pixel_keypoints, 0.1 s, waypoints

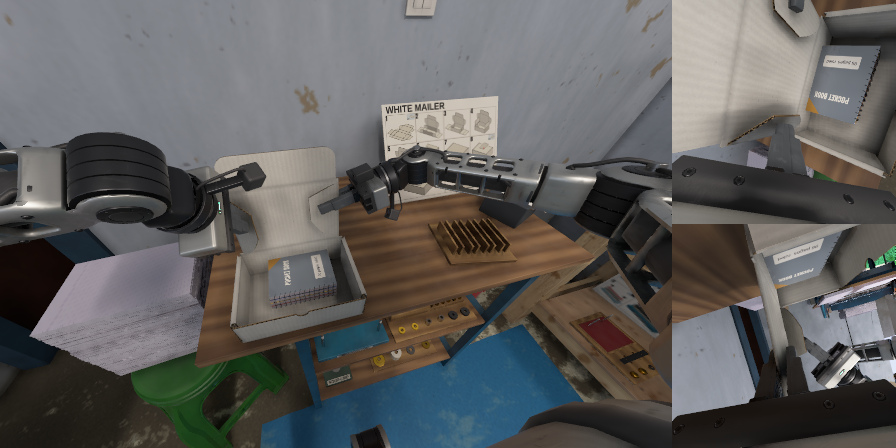R -25 -38 462, -92 39 1, 25 59 -76, 8. L -168 6 394, 6 21 98, 21 95 -22, 0. Base. Head -15 42. Camera 1287, 0 -74 -67

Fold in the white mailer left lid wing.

R539439504485470504488479514 L382463580417496562416481558 B500500500 E503498
